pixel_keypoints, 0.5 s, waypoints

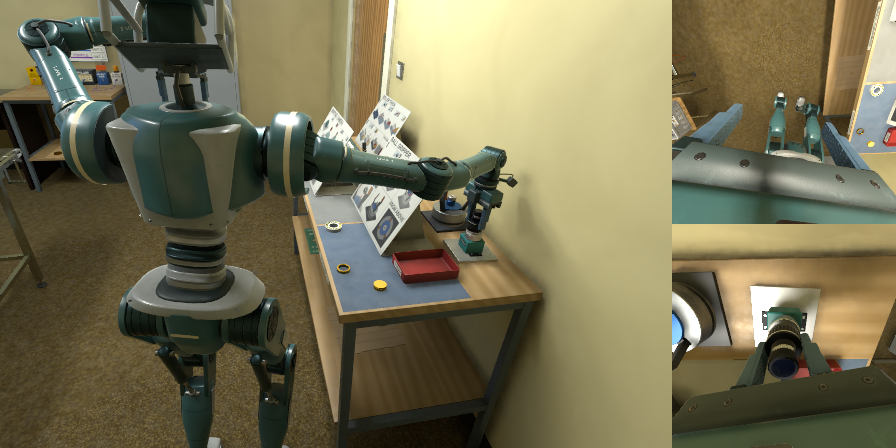R 436 -7 1194, -4 86 50, 40 48 -79, 45. L -442 -357 1127, -3 87 50, 100 7 -5, 110. Base. Camera 684, 3 -87 -50

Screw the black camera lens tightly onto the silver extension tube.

R646446502632491499644504505 L343252500
